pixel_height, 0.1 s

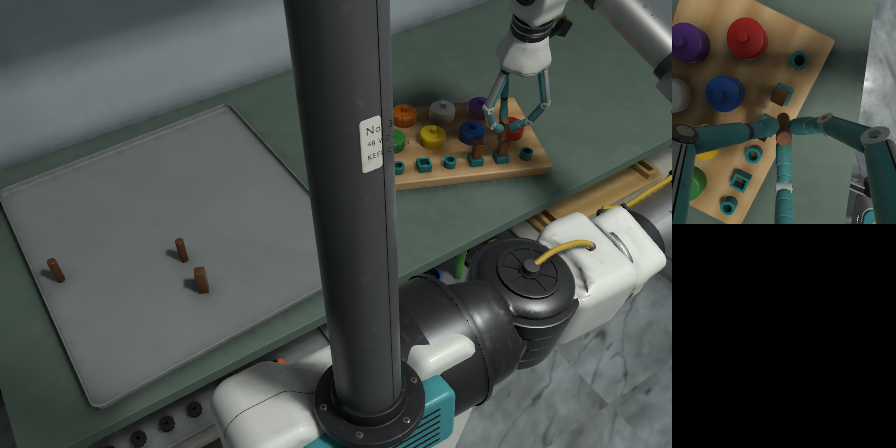R 296 706 881, 4 99 15, 8 15 -99, 10, tips 0 -12 199, 10 6 200, -10 6 200. Base. Camera 836, 0 74 67, 100 0 0

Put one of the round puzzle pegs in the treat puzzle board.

R532121115502494497490t500504499i494496498m507496498 B500500500
